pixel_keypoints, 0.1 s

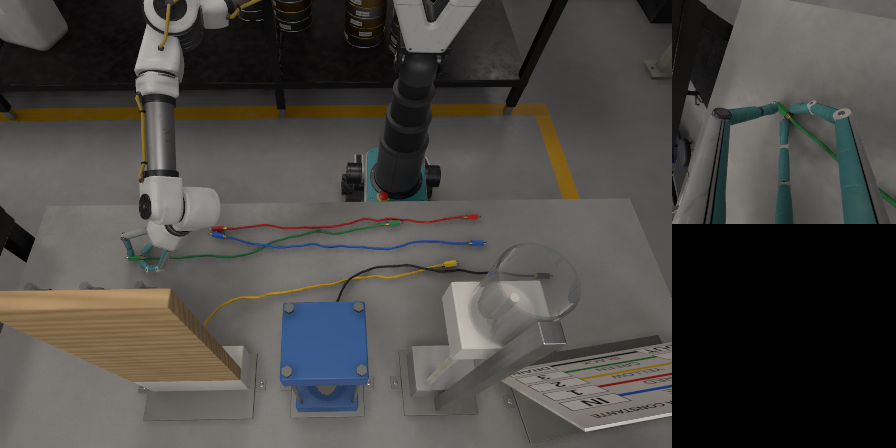R -468 75 1038, -67 37 64, 74 33 58, 20, tips 0 -17 200, 14 8 199, -14 8 200. Base. Camera 1738, 0 -50 -87

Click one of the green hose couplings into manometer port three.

R326520505298544507312550503t500500500i501501501m499501500 B500500500
